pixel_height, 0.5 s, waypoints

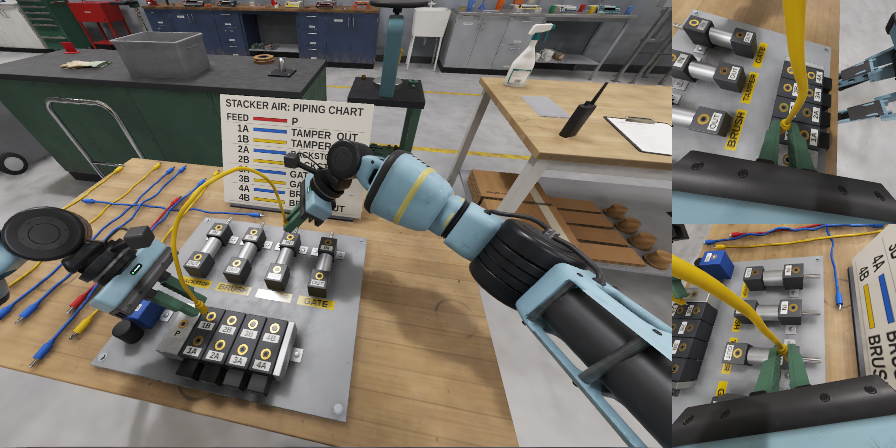R -106 404 390, -65 76 -6, -9 0 100, 12. L -247 403 193, 63 77 -11, -17 0 -99, 12. Base. Head 0 46. Camera 493, 0 72 69, 100 0 0

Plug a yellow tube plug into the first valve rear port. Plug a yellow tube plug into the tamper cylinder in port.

R291226076500500500488 L198306075501501500488 B500500500
